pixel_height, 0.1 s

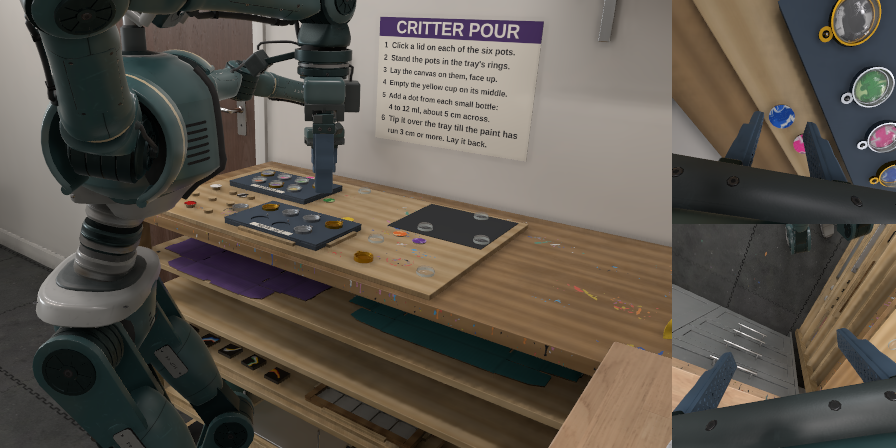R -14 198 760, 0 100 0, -5 0 100, 110. L -27 448 1739, 0 100 -1, -97 0 -24, 44. Base. Camera 500, 1 34 94, 100 -2 0

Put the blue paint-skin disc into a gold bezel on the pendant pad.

R321169302 L324168050501500499500 B500500500
